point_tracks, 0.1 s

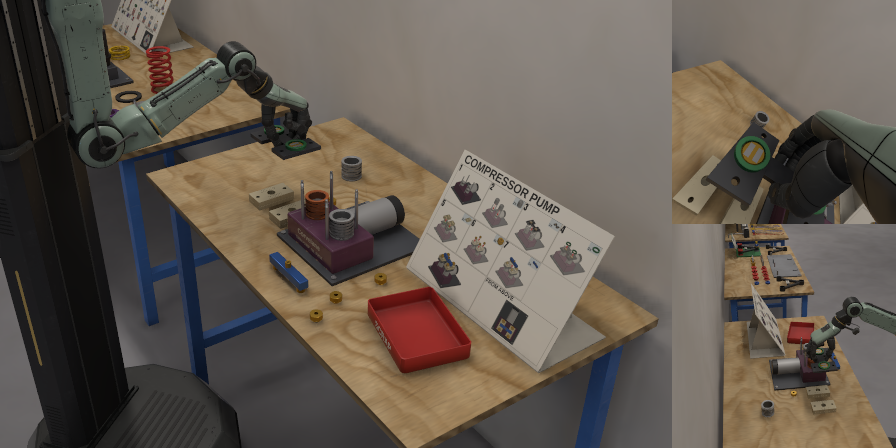R -122 -205 1977, 1 85 53, 83 -30 46, 24, tips 20 35 148, 30 79 150, 8 79 149, -14 51 67. Base. Camera 1103, -1 -84 -54
0: (282.0, 91.3, 1.913)
1: (276.2, 140.1, 1.967)
2: (292.1, 135.5, 1.987)
3: (0.020, 0.035, 0.148)
4: (0.030, 0.079, 0.150)
5: (0.008, 0.079, 0.149)
6: (-0.014, 0.051, 0.067)
base: (0.000, 0.000, 0.000)

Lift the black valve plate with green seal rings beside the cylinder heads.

0: (277.0, 105.6, 1.955)
1: (274.0, 152.0, 2.012)
2: (284.5, 148.8, 2.026)
3: (0.022, 0.057, 0.141)
4: (0.029, 0.067, 0.146)
5: (0.008, 0.067, 0.145)
